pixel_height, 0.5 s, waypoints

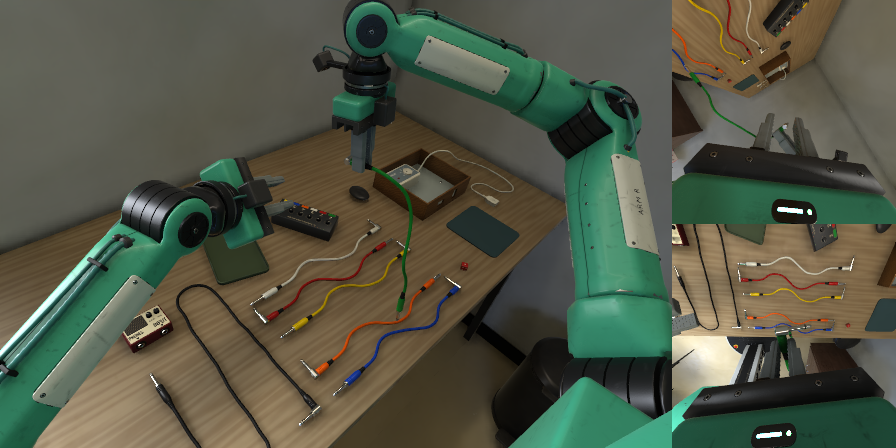R 88 376 576, 11 99 -9, 57 1 82, 12. L -40 400 502, 52 37 76, -45 -64 62, 28. Camera 735, 8 67 74, 99 -12 0

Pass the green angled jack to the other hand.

R361161358500500500488 L316181349566515533500
